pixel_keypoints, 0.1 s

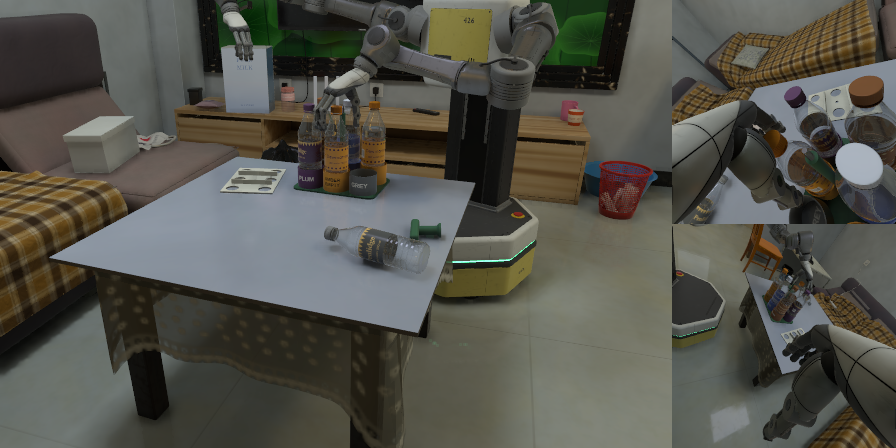R -333 -611 1924, 2 91 42, 43 37 -82, 99, tips 9 -7 133, 25 109 135, 6 109 135, -12 109 131. L 7 -274 1440, -2 91 42, 92 -15 37, 89, tips 11 -1 134, 24 -109 136, 7 -104 135, -11 -103 131. Base. Camera 1022, 0 -92 -40

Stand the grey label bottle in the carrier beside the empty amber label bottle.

R404194500403244502413250498t500500500i500500500m500500500r500500500 L504258480523326482482331479t499505500i500497499m500498500r500498500 B500500500
